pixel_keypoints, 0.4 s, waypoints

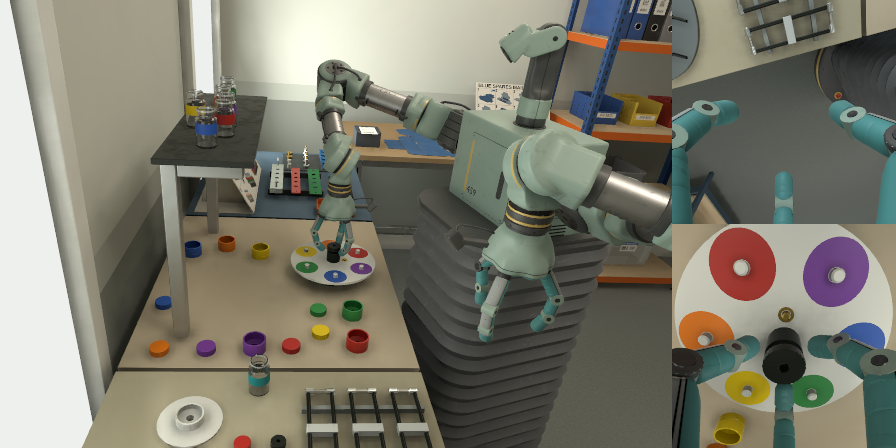R -4 57 1316, -8 89 44, -36 38 -85, 47, tips 0 -32 146, 27 16 146, -27 16 146. L 245 136 736, -7 89 44, -34 -44 83, 85, tips 0 50 147, 44 -25 147, -44 -25 147. Base. Camera 1539, 7 -89 -44

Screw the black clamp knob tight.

R501469499501521503494540496t500500500i501500500m501500500 L683530500642605502688670497t500500499i500499500m500500500 B500500500
